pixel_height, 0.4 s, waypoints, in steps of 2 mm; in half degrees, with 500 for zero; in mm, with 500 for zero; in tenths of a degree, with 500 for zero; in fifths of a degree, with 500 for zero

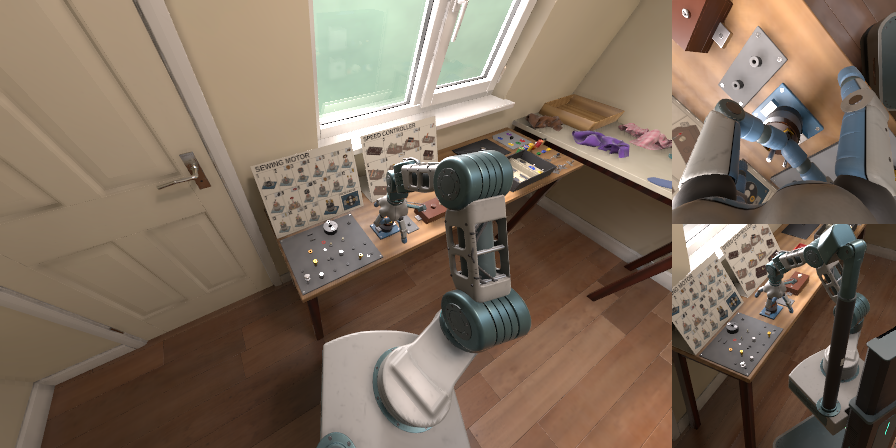R 219 694 594, 9 98 19, -88 17 -45, 0, tips 0 -8 128, 98 0 156, 0 9 127, -97 0 156. Base. Head -1 50. Camera 1495, 0 77 64, 100 0 0

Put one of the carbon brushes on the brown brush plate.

R388221399500500501500t500503498i500500500m500494495r499500500 B500500500
